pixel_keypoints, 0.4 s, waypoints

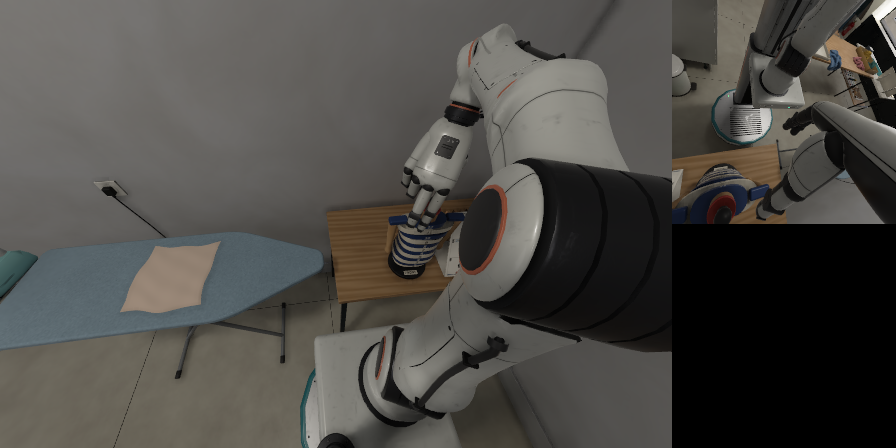R 243 -64 582, 10 42 90, -52 80 -31, 136, tips 21 -14 176, 34 148 177, 9 148 178, -14 57 94, -30 56 84. Base. Camera 921, 0 -64 -76

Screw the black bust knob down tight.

R604426466599437475575508468t500498500i500500500m500501500r500500500l500500500 B500500500
